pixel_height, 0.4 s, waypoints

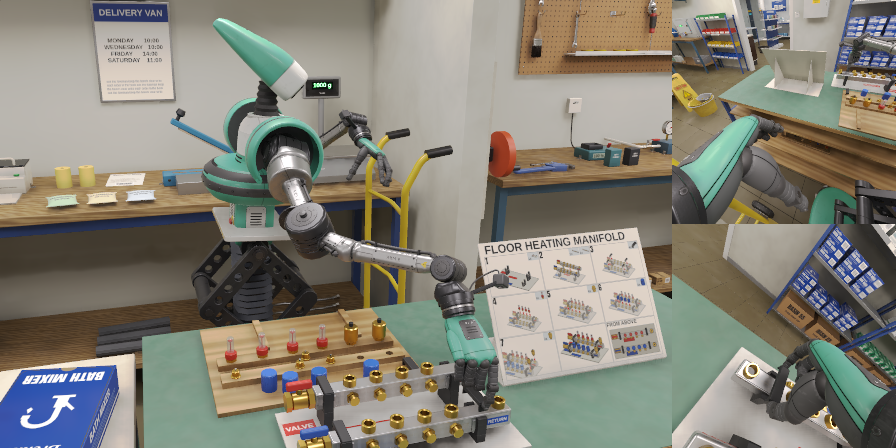R 256 628 959, 0 100 0, 30 0 -95, 38, tips 15 10 124, 15 81 125, 6 45 63, -10 43 56, -22 41 51. L 97 461 1846, -25 84 -47, -86 3 52, 96, tips 15 12 123, 21 -106 124, 4 -106 125, -13 -107 122, -28 -104 102. Base. Camera 724, 0 31 95, 100 -1 0

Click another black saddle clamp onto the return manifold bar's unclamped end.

R476402074501501498484t503535493i504466492m500499500r500500500l501500500 L365178263 B500500500
